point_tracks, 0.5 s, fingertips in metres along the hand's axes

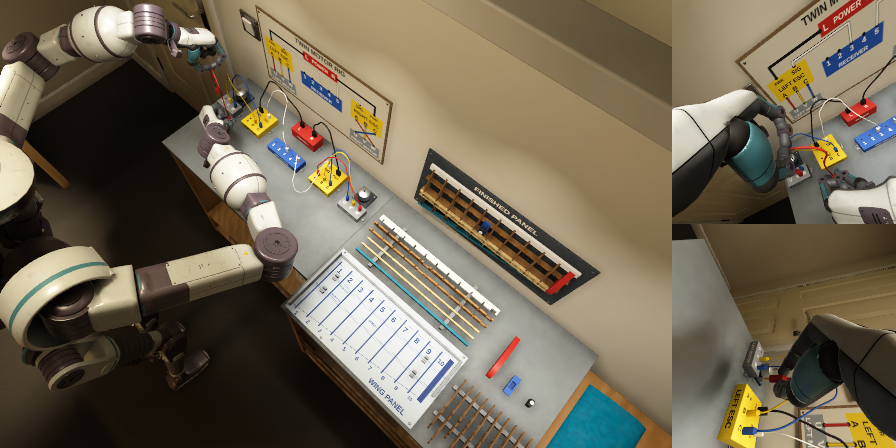R -387 -381 1629, 40 -28 87, -70 -71 9, 1, tips 21 41 153, 24 71 155, 9 55 82. L -404 -501 1451, 1 44 90, -70 64 -31, 0, tips 29 -50 134, 35 -65 135, 9 -56 79. Base. Camera 1421, -1 -43 -90
0: (205.6, 119.7, 1.524)
1: (229.2, 118.9, 1.628)
2: (225.2, 114.9, 1.630)
3 thumb: (0.021, 0.041, 0.153)
4 index: (0.024, 0.071, 0.155)
5 middle: (0.009, 0.055, 0.082)
10: (198.3, 35.8, 1.343)
11: (206.2, 68.0, 1.448)
12: (211.1, 64.6, 1.454)
13 thumb: (0.029, -0.050, 0.134)
14 index: (0.035, -0.065, 0.135)
15 middle: (0.009, -0.056, 0.079)
base: (0.000, 0.000, 0.000)

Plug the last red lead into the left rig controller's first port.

0: (207.3, 110.6, 1.559)
1: (234.5, 113.9, 1.654)
2: (232.0, 109.5, 1.658)
3 thumb: (0.023, 0.048, 0.151)
4 index: (0.025, 0.065, 0.153)
10: (200.2, 42.7, 1.395)
11: (207.8, 73.1, 1.500)
12: (212.6, 69.6, 1.507)
13 thumb: (0.026, -0.064, 0.126)
14 index: (0.030, -0.054, 0.128)
15 middle: (0.009, -0.055, 0.079)
